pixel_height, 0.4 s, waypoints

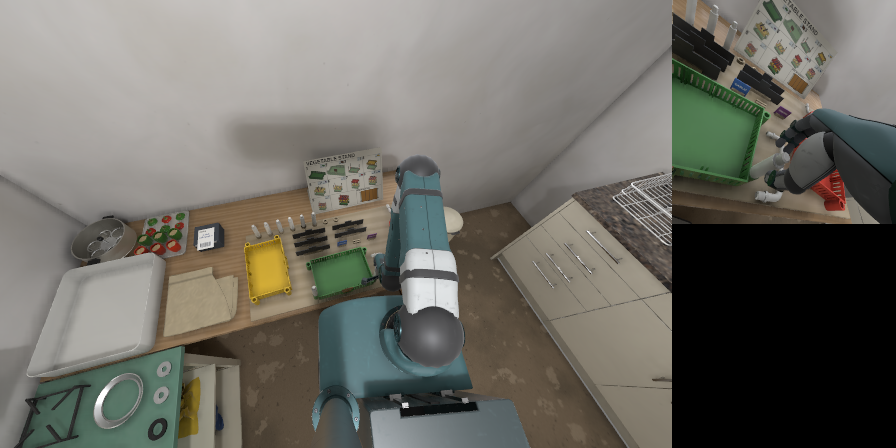R 178 941 364, 0 100 0, 9 0 100, 37, tips 15 21 124, 24 73 125, 6 73 125. Base. Head -4 58. Camera 1080, 0 84 54, 100 0 0

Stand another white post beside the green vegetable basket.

R372260204500490500500t500500500m500501500 B500500500
